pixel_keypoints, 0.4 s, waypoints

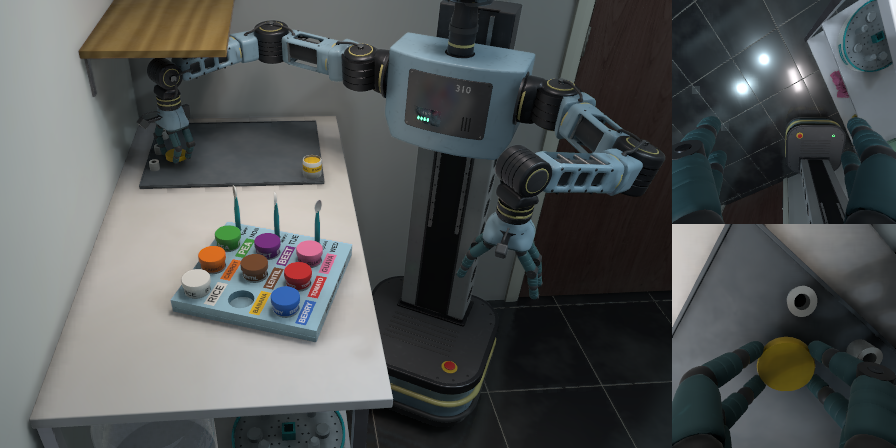R -424 -189 1652, -2 81 58, -69 -43 58, 39, tips 19 -26 130, 19 30 130, -19 30 131, -19 -26 130. L 298 94 1133, -2 81 58, -91 -26 33, 112, tips 19 66 131, 19 -66 131, -19 -66 131, -19 66 131. Base. Camera 1676, 2 -81 -58

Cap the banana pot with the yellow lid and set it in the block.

R335331499346398502337389497t500508498i500486497m500485496r500515496 L673495500 B500500500
